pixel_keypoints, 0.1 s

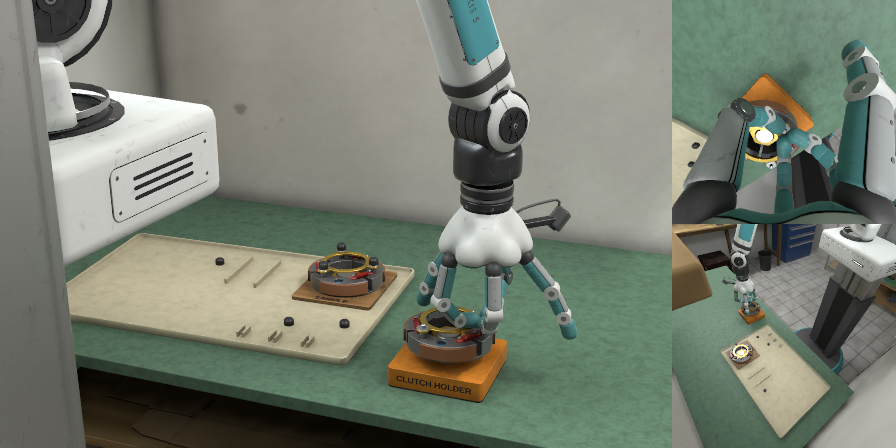R 173 118 1318, 2 93 36, -52 32 -79, 9, tips 0 -11 133, 94 -31 143, 7 10 133, -8 11 132, -93 -30 143. Base. Camera 667, -2 -93 -37

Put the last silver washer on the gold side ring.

R648507500651640501639656499t500499500i500500500m500501500r500501500l500500500 B500500500
